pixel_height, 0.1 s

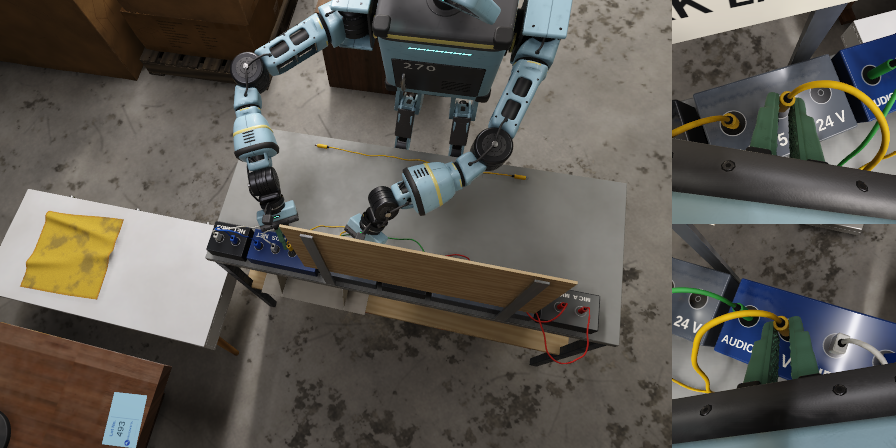R -295 1335 454, 19 76 -62, -96 0 -29, 12. L -107 1338 407, -46 76 -46, -71 -1 70, 11. Base. Camera 1441, -11 93 35, 99 11 0

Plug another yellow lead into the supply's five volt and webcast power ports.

R287244098499500500489 L351258095500500499489 B500500500
